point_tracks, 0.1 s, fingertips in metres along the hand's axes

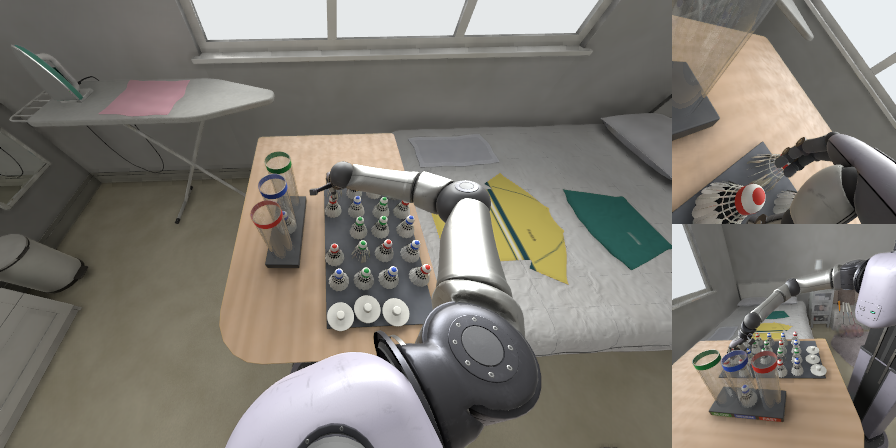R -13 -113 794, -1 54 84, -18 -83 53, 50, tips 13 8 105, 20 70 105, 5 71 105, -9 34 55. Base. Head -21 57. Camera 731, 0 -54 -84
0: (331.1, 165.5, 0.693)
1: (333.1, 198.8, 0.775)
2: (329.6, 183.9, 0.812)
3 thumb: (0.013, 0.008, 0.105)
4 index: (0.020, 0.070, 0.105)
5 middle: (0.005, 0.071, 0.105)
6 ring: (-0.009, 0.034, 0.055)
base: (0.000, 0.000, 0.000)
head: (-0.363, 1.003)

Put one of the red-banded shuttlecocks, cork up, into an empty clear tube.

0: (331.1, 166.4, 0.695)
1: (333.2, 199.5, 0.778)
2: (329.7, 184.6, 0.815)
